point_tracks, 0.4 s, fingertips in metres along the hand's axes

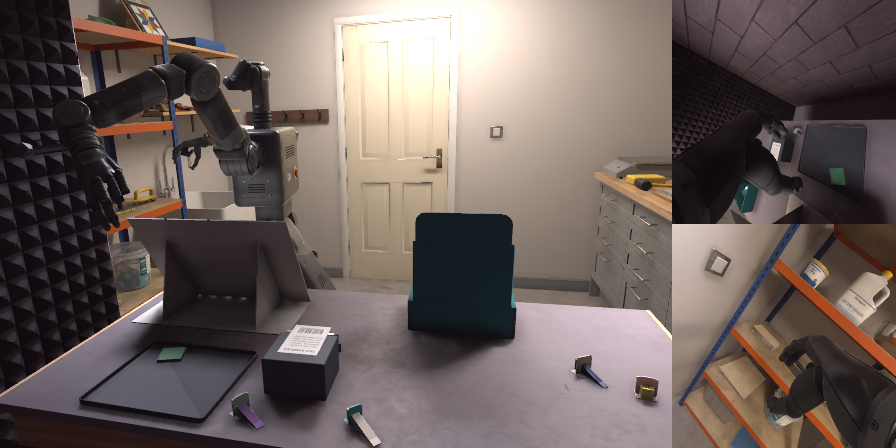R -643 -256 1981, -38 91 17, -91 -34 -23, 57, tips 15 10 124, 24 83 126, 7 83 125, -10 40 67, -21 39 59. L -439 -9 904, 29 91 28, -46 -12 88, 70, tips 15 -4 124, 24 -89 125, 7 -89 125, -10 -41 66, -21 -39 60. Base. Camera 1414, -4 -97 -24
0: (192.9, 136.2, 1.961)
1: (192.4, 166.1, 1.990)
2: (174.5, 159.3, 1.973)
3 thumb: (0.015, 0.010, 0.124)
4 index: (0.024, 0.083, 0.126)
5 middle: (0.007, 0.083, 0.125)
6 ring: (-0.010, 0.040, 0.067)
7 little: (-0.021, 0.039, 0.059)
10: (80.9, 159.5, 0.871)
11: (107.7, 216.0, 0.944)
12: (109.3, 221.2, 0.865)
13 thumb: (0.015, -0.004, 0.124)
14 index: (0.024, -0.089, 0.125)
15 middle: (0.007, -0.089, 0.125)
16 ring: (-0.010, -0.041, 0.066)
17 little: (-0.021, -0.039, 0.060)
base: (0.000, 0.000, 0.000)

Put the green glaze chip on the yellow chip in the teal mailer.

0: (193.3, 136.0, 1.962)
1: (192.9, 166.0, 1.991)
2: (174.9, 159.2, 1.973)
10: (90.0, 171.4, 0.878)
11: (111.5, 227.3, 0.950)
12: (120.4, 232.2, 0.877)
